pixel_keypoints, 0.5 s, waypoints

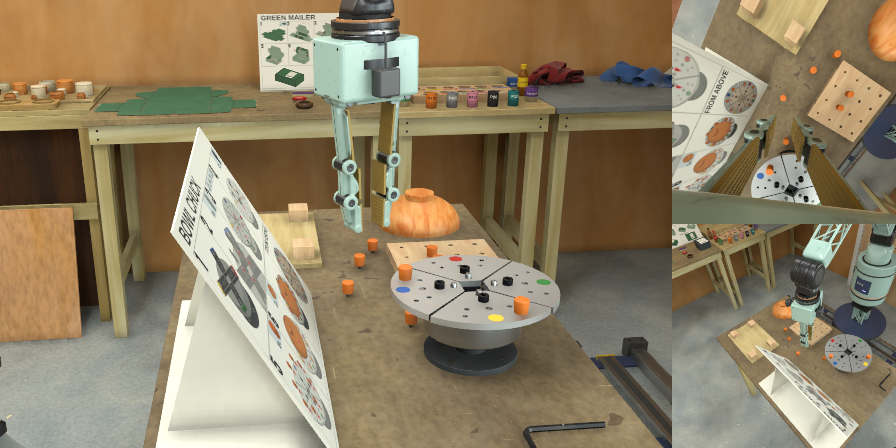R 44 -19 1114, 2 94 34, 88 -18 45, 32. Base. Camera 507, -1 -94 -34

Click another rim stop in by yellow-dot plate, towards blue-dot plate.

R511428553496548552526539551 B500500500
